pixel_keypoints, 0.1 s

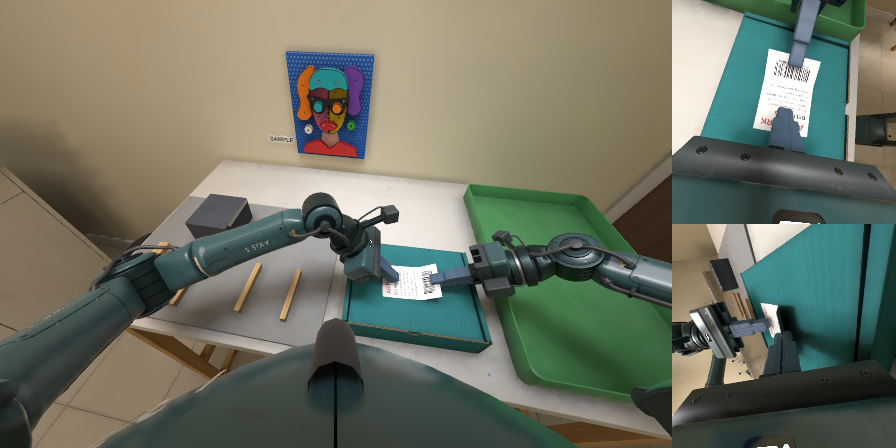R 202 112 474, -83 29 47, 54 63 56, 0. L 115 106 488, 67 58 47, -14 71 -69, 0. Base. Head 0 46. Camera 500, 0 -70 -72

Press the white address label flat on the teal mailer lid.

R670564500599579504601585497 L518531510555584509554571509 B500500500
